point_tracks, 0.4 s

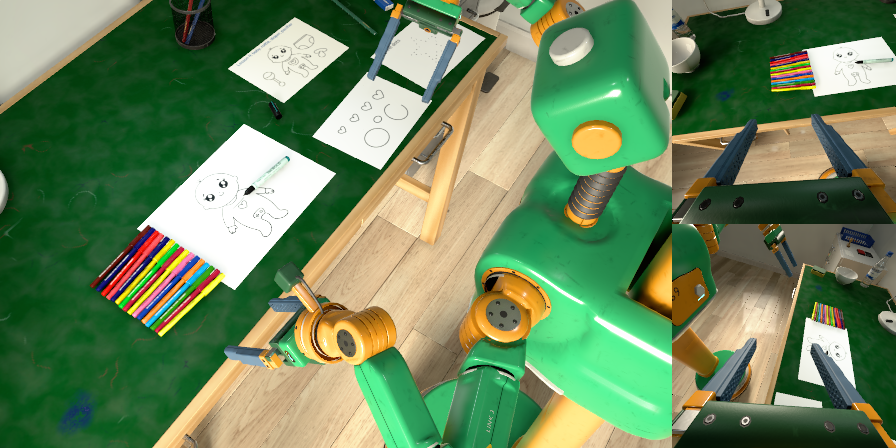R 99 -217 1136, -41 91 5, -90 -41 13, 80. L -106 139 982, -60 8 80, 59 -63 51, 80. Camera 1791, 4 -58 -82
0: (432.1, 10.4, 1.130)
1: (429.3, 95.1, 1.129)
2: (370.1, 69.8, 1.143)
10: (306.9, 330.5, 0.887)
11: (279.2, 301.9, 1.008)
12: (230.6, 354.3, 0.957)

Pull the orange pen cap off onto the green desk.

0: (431.8, 10.4, 1.131)
1: (429.2, 95.0, 1.130)
2: (369.9, 69.9, 1.143)
10: (265.7, 267.8, 0.956)
11: (219.8, 266.2, 1.057)
12: (206.9, 315.4, 1.016)
